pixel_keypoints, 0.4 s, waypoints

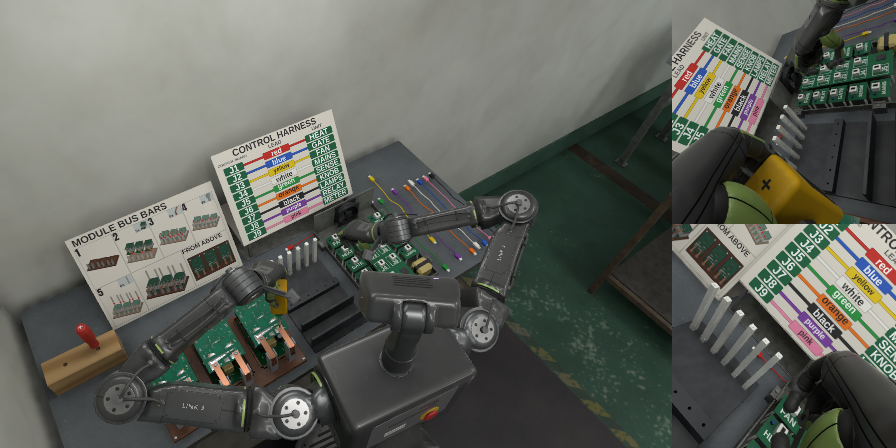R 46 78 1442, -13 58 81, -77 -57 28, 9, tips 17 30 106, 18 64 108, 6 43 74, -10 40 66, -22 39 59. L -148 172 1211, 0 62 78, -28 75 -60, 35, tips 24 -21 125, 22 -73 126, 4 -68 124, -13 -64 122, -27 -66 109. Base. Camera 1339, 5 -63 -78

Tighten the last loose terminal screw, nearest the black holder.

R521503500518541501512535499t500500500i499499500m500500500r500500500l500500499 L435560497438611501441591494t485458482i499528491m500510497r500500500l500500500
